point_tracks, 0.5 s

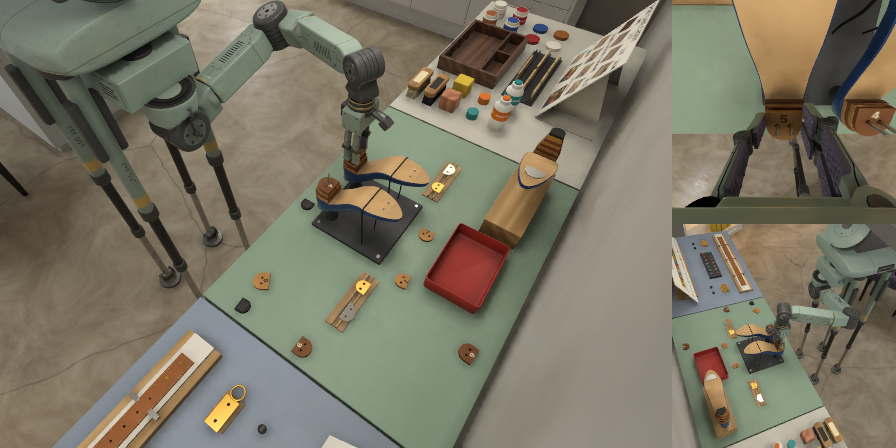R 57 -193 1085, -1 58 82, -58 66 -47, 45. Base. Camera 1732, 0 -58 -82
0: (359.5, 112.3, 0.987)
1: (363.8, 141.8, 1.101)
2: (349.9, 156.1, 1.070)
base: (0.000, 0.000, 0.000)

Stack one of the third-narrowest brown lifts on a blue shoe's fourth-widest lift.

0: (359.6, 113.9, 0.991)
1: (365.1, 142.1, 1.107)
2: (349.1, 158.7, 1.072)
